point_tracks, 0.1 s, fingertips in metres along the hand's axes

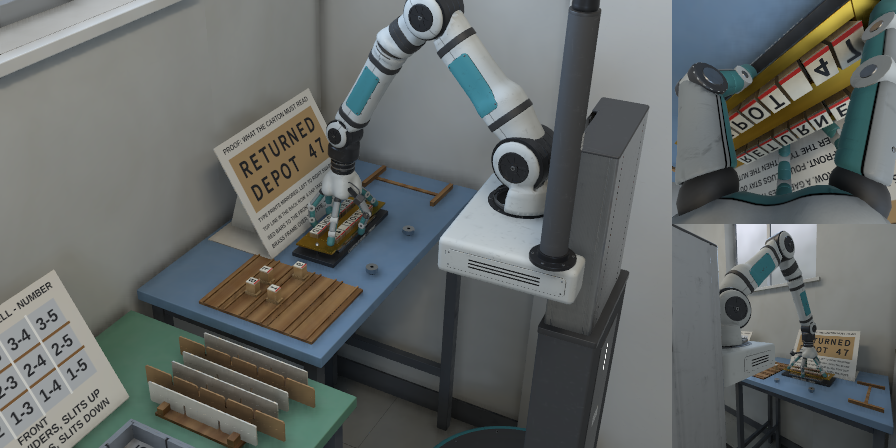R 10 -4 2306, -4 86 51, -87 -29 41, 104, tips 0 -60 147, 108 -36 134, 35 49 147, -35 49 147, -113 -38 128. Base. Camera 1220, -1 -86 -51
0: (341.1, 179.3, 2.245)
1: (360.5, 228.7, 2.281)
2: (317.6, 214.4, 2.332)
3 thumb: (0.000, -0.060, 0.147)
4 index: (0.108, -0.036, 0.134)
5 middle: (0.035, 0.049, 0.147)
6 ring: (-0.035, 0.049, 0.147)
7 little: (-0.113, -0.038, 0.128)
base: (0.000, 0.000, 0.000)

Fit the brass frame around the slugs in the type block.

0: (339.4, 179.3, 2.249)
1: (357.9, 227.5, 2.285)
2: (320.3, 216.6, 2.331)
3 thumb: (0.000, -0.035, 0.143)
4 index: (0.102, -0.033, 0.138)
5 middle: (0.035, 0.027, 0.144)
6 ring: (-0.036, 0.027, 0.145)
7 little: (-0.108, -0.035, 0.133)
